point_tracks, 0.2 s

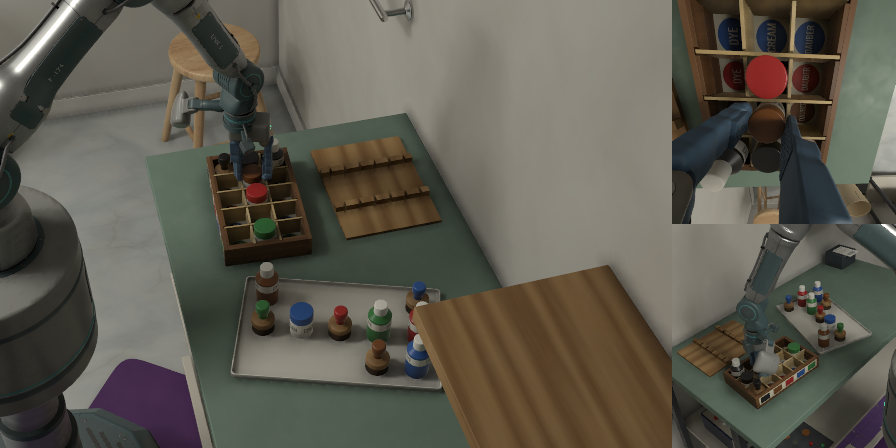R -196 -109 2003, -4 70 71, -100 -5 0, 41. Base. Camera 1432, 4 -70 -72
0: (239.8, 126.9, 1.918)
1: (256.2, 171.9, 2.003)
2: (227.2, 170.5, 2.003)
base: (0.000, 0.000, 0.000)

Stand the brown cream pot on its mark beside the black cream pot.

0: (240.2, 129.1, 1.922)
1: (256.1, 173.8, 2.007)
2: (228.4, 172.5, 2.007)
